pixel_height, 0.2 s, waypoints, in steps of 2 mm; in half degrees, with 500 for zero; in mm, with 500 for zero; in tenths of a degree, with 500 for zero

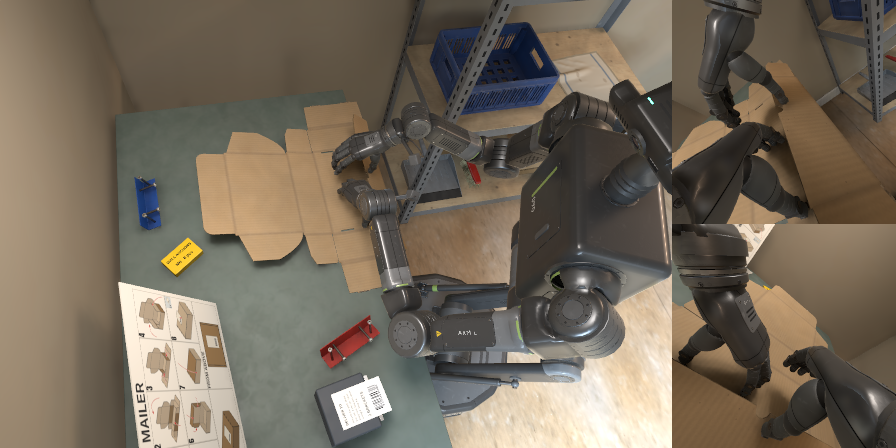R 152 1091 741, -18 98 -3, -97 -18 -18, 86, tips 15 -2 125, 21 99 125, 4 99 125, -12 100 122, -28 100 105. L 169 1143 650, -1 100 -1, 28 -1 -96, 93, tips 15 6 124, 21 -99 125, 3 -104 124, -12 -100 122, -28 -100 105. Base. Camera 1960, 8 88 46, 100 -9 0

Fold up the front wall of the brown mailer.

R364164437501495493495t500504501i500500500m500500500r500500500l500500500 L358211401493501497485t500500500i500500500m503513503r500500500l500500500 B500500500
